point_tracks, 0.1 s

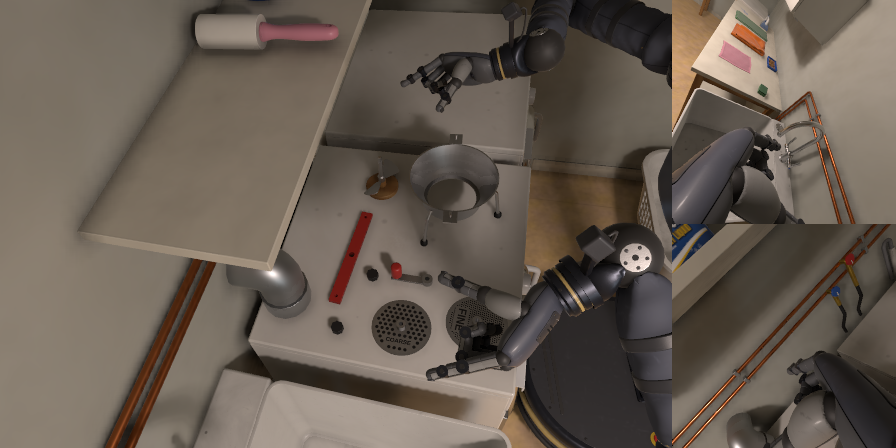R 165 -248 996, -76 65 3, -46 -56 69, 72, tips 15 -12 123, 15 105 124, 6 44 74, -10 40 66, -21 39 60. L 129 125 637, -87 -2 49, 18 -94 28, 72, tips 15 12 123, 15 -106 124, 6 -44 74, -10 -40 66, -21 -39 60. Base. Camera 1915, -13 -57 -81
0: (470.0, 51.1, 0.993)
1: (436.2, 102.6, 0.965)
2: (408.5, 83.7, 1.028)
3: (0.015, -0.012, 0.123)
4: (0.015, 0.105, 0.124)
5: (0.006, 0.044, 0.074)
6: (-0.010, 0.040, 0.066)
7: (-0.021, 0.039, 0.060)
10: (546.1, 337.6, 0.579)
11: (445.2, 288.3, 0.650)
12: (436.0, 363.7, 0.624)
13: (0.015, 0.012, 0.123)
14: (0.015, -0.106, 0.124)
15: (0.006, -0.044, 0.074)
16: (-0.010, -0.040, 0.066)
17: (-0.021, -0.039, 0.060)
base: (0.000, 0.000, 0.000)

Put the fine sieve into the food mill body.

0: (469.3, 58.1, 0.996)
1: (438.2, 109.1, 0.961)
2: (409.3, 93.2, 1.028)
4: (0.016, 0.106, 0.124)
6: (-0.010, 0.041, 0.066)
7: (-0.021, 0.039, 0.061)
10: (546.9, 337.3, 0.579)
11: (445.8, 288.0, 0.650)
12: (436.7, 363.3, 0.624)
14: (0.016, -0.106, 0.124)
16: (-0.010, -0.041, 0.066)
base: (0.000, 0.000, -0.001)
